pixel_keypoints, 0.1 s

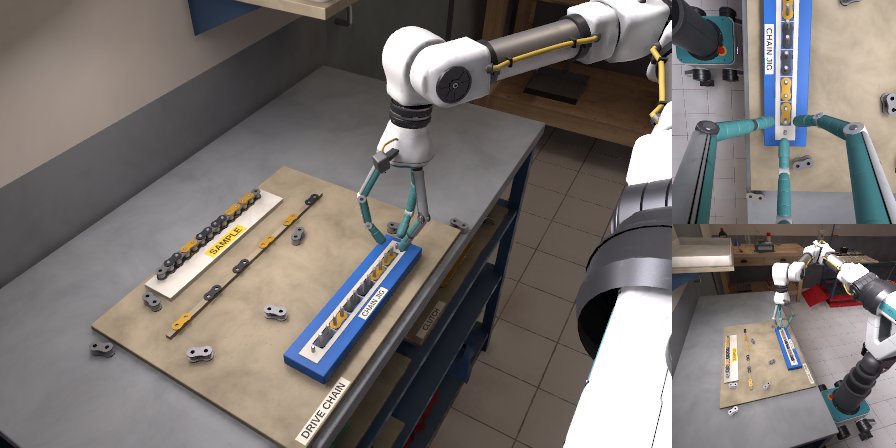R 97 22 928, -4 84 54, -47 -50 73, 29, tips 0 -21 199, 18 10 200, -18 10 200. Base. Camera 694, -3 -76 -65

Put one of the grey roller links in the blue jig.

R577413508576525503561494516t500494500i506503500m494503500 B500500500
